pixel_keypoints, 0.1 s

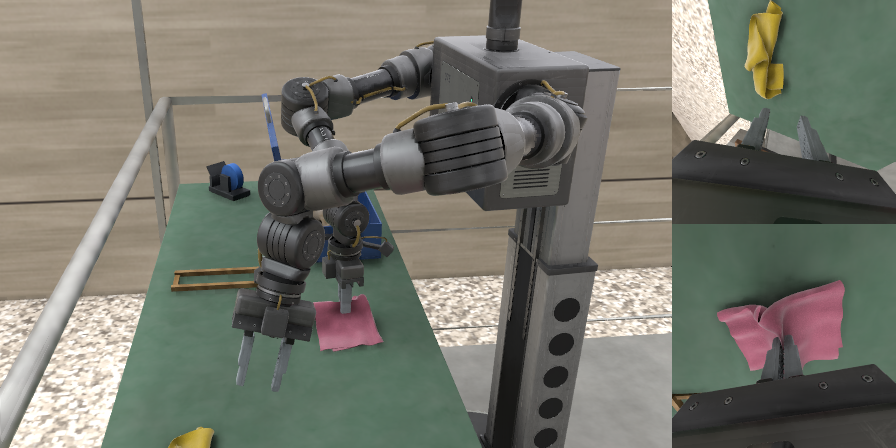R 18 171 1415, 0 91 41, 26 40 -88, 3. L -110 222 968, -23 97 11, 96 21 17, 40. Base. Camera 786, 0 -91 -41

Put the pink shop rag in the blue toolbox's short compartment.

R507535496506609494508615498 L441610500 B500500500
